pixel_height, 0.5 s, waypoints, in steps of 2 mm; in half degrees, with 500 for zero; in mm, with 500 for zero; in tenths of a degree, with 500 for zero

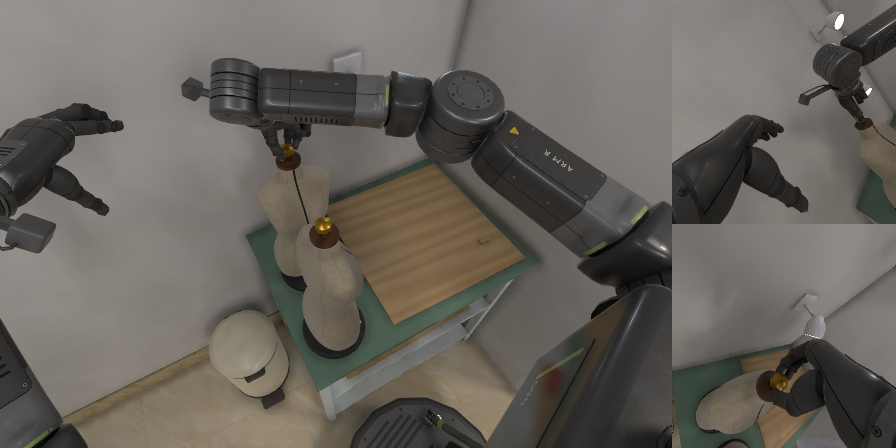R -112 456 536, 3 100 4, 39 -4 92, 22, tips 16 28 124, 24 66 126, 6 64 124, -10 43 56, -22 41 51. L -327 324 353, 9 82 57, -13 57 -81, 96, tips 15 12 123, 21 -106 124, 4 -106 125, -13 -107 122, -28 -104 102. Base. Camera 1640, -3 80 60, 100 3 0

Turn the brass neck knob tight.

R286147592499449500505t499498500i500503500m500504500r500500500l500500500 L104166658i500500500m500500500 B500500500
